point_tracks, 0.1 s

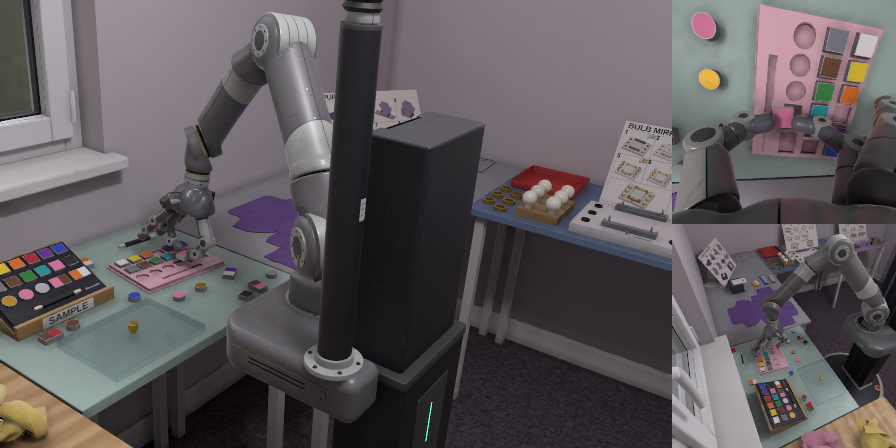R -367 69 1612, -22 94 27, -80 -33 50, 19, tips 0 -24 158, 30 117 163, 0 19 160, -30 121 160. Base. Camera 756, 7 -92 -39
0: (191.1, 204.7, 1.580)
1: (188.7, 254.6, 1.603)
2: (177.4, 248.9, 1.622)
3: (0.000, -0.024, 0.158)
4: (0.030, 0.117, 0.163)
5: (0.000, 0.019, 0.160)
6: (-0.030, 0.121, 0.160)
base: (0.000, 0.000, 0.000)

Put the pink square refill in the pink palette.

0: (187.5, 199.9, 1.616)
1: (184.2, 248.4, 1.640)
2: (174.5, 242.9, 1.660)
3: (0.000, -0.022, 0.157)
5: (0.000, 0.018, 0.159)
